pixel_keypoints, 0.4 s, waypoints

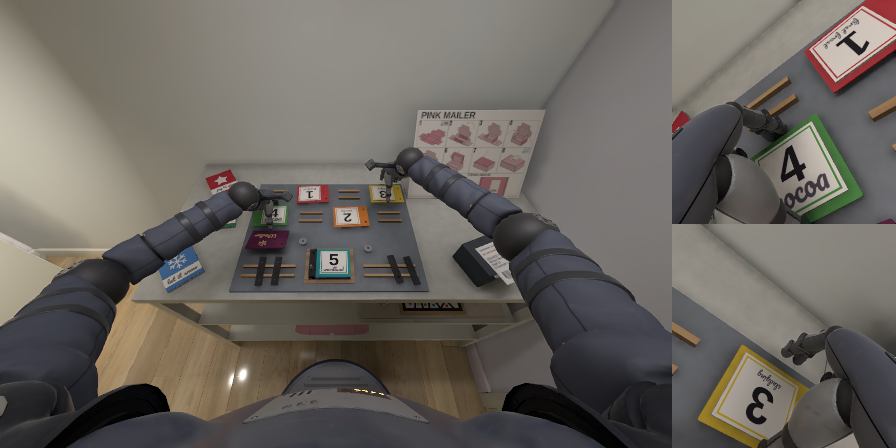R 183 -133 818, 0 60 80, 0 -80 60, 96, tips 15 -9 124, 24 102 125, 6 102 125, -10 40 66, -21 39 60. L -220 -34 775, 0 61 80, 6 79 -60, 95, tips 15 8 124, 24 -102 125, 6 -102 125, -10 -40 66, -21 -39 60. Base. Head 0 52. Camera 616, 0 -61 -79

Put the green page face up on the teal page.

R555404500551460504547430496t500501500i500500500m500499500r500500499l500500500 L427446500434502505438467496t500494500i500506500m500505500r500500499l501501499 B500500500 E500499
